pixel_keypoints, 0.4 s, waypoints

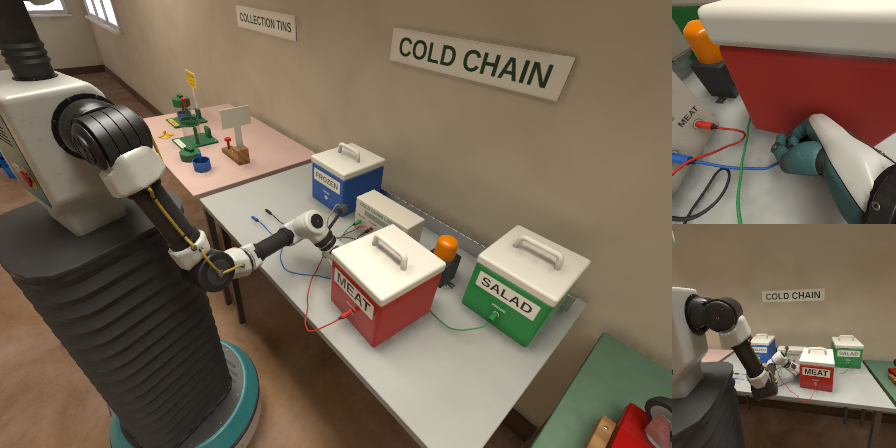R 67 135 1070, 38 41 83, 54 63 -56, 0, tips 35 65 102, 21 42 63, 6 40 64, -10 37 59, -22 38 55. Base. Camera 771, 4 -80 -60

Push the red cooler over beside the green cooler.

R516548475526563479531570479t500500500i500500500m500500500r500500500l499500500 B500500501
